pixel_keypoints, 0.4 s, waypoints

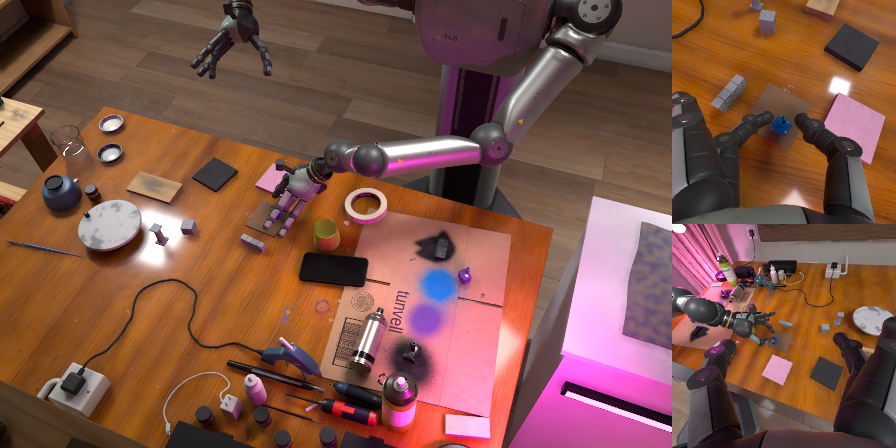R -231 -366 1408, 1 98 -17, -99 3 10, 116, tips 0 -68 145, 23 103 129, 0 66 147, -23 103 129. L -151 -60 1490, -69 41 59, 4 -80 60, 24, tips 0 22 145, 23 -98 133, 0 -20 147, -23 -98 133. Camera 1217, -5 -60 -80

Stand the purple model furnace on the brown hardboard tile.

R404204499425271499381274497t500512499i500500500m500482499r500500500 L483414456449439458449463454t500500500i500497497m500500500r500497497
